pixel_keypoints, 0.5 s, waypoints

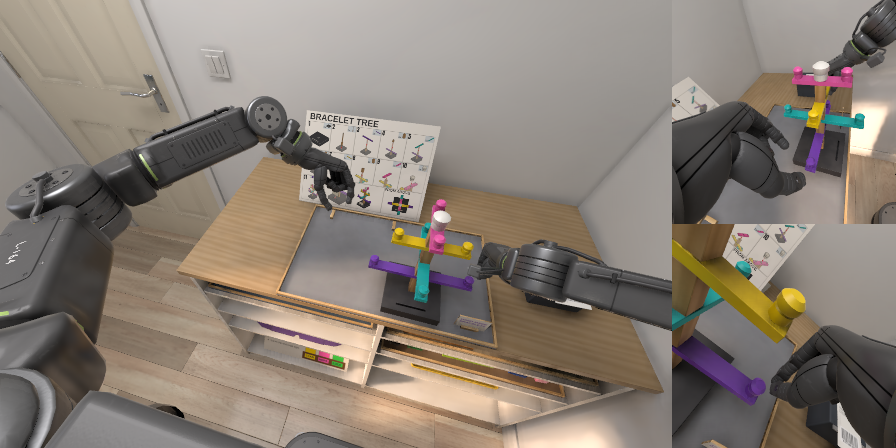R 309 106 591, -1 63 77, 28 -74 61, 0, tips 12 34 104, 15 42 105, 5 37 55, -9 35 49, -18 35 44. L 5 -44 550, 21 92 34, -91 31 -29, 18, tips 13 -18 105, 13 -61 105, 5 -37 62, -8 -34 55, -18 -33 50. Base. Camera 673, 0 -67 -74

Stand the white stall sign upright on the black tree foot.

R671523497643578498642566498t500502499i500498500m500500501r500500501l501499501 L488375500492471499511460502i500500500m500500500r500500500l500500500 B500500500
